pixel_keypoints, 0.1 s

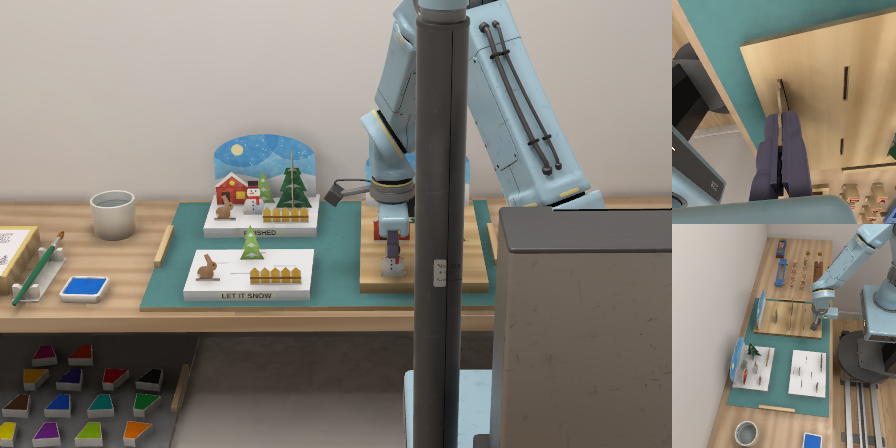R 89 38 1745, 3 91 41, 2 -42 91, 1. Camera 846, -2 -91 -42

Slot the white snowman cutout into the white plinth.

R555414496556524497555518495
